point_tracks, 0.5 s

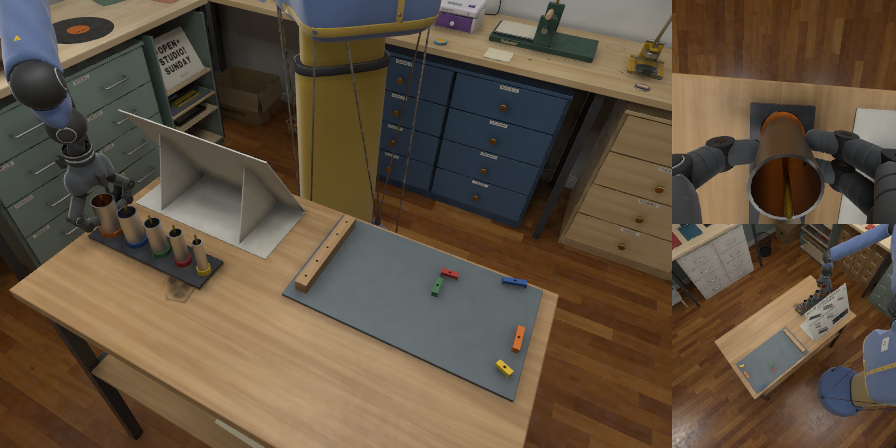R -556 -20 1137, -4 68 73, 46 -64 62, 42, tips 0 -34 158, 15 29 159, -15 31 159. Base. Camera 853, 3 -72 -70
0: (89.6, 177.8, 1.049)
1: (96.9, 222.8, 1.118)
2: (116.3, 206.9, 1.156)
3: (0.000, -0.034, 0.158)
4: (0.015, 0.029, 0.159)
5: (-0.015, 0.031, 0.159)
base: (0.000, 0.000, 0.000)

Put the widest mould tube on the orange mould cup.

0: (87.8, 178.4, 1.055)
1: (98.9, 222.2, 1.127)
2: (113.5, 210.0, 1.156)
3: (0.000, -0.020, 0.152)
4: (0.015, 0.018, 0.155)
5: (-0.015, 0.019, 0.155)
